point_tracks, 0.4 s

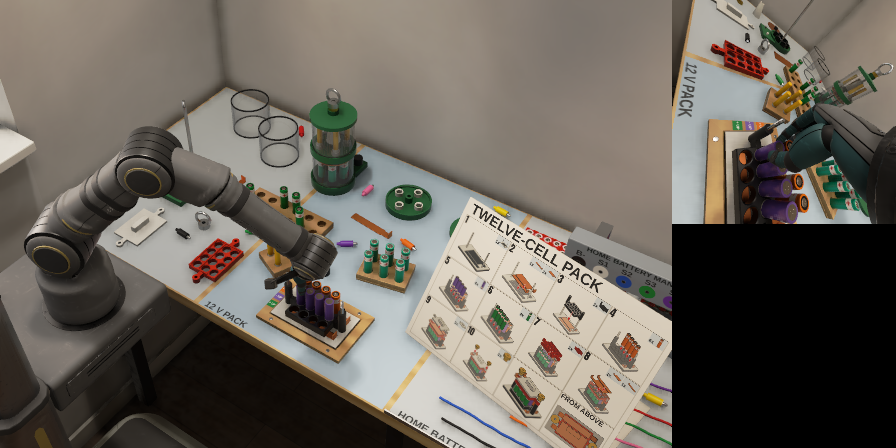R -69 119 1512, 0 72 69, -18 -68 71, 6, tips 13 25 104, 13 51 105, 5 37 53. Base. Camera 2029, 0 -72 -69
0: (297.4, 240.8, 1.429)
1: (300.2, 289.4, 1.503)
2: (298.2, 279.5, 1.521)
3: (0.013, 0.025, 0.104)
4: (0.013, 0.051, 0.105)
5: (0.005, 0.037, 0.053)
base: (0.000, 0.000, 0.000)

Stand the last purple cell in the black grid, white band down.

0: (297.3, 241.8, 1.430)
1: (299.9, 289.2, 1.507)
2: (298.3, 281.6, 1.521)
3: (0.014, 0.034, 0.102)
4: (0.015, 0.043, 0.103)
